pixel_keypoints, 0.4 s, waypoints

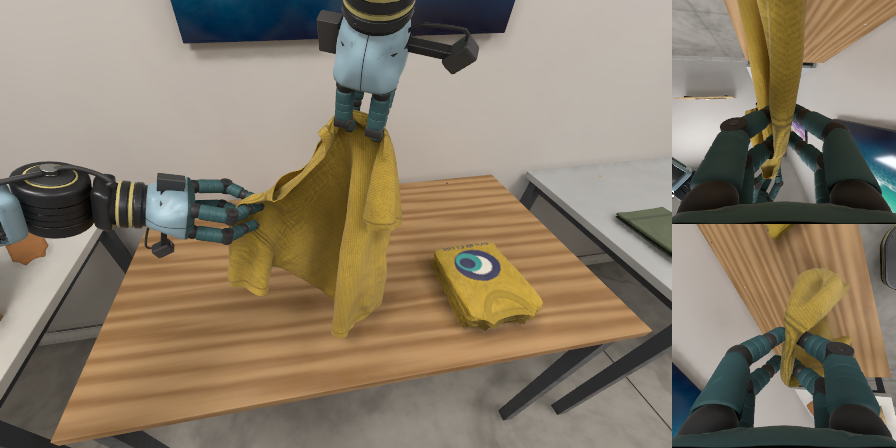R 37 -130 373, 2 36 93, -30 89 -34, 0, tips 18 -3 132, 19 11 132, -19 6 132, -19 -7 132. L -131 -18 449, 86 5 50, -35 -66 66, 0, tips 19 8 132, 19 -7 133, -19 -7 132, -19 8 132. Base. Head -3 42. Camera 684, 0 -74 -67

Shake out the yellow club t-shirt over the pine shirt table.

R543216492529336499527355501t500528481i500459469m500461469r500539468 L305407417399451453399464451t500472482i500541467m500538470r500461469
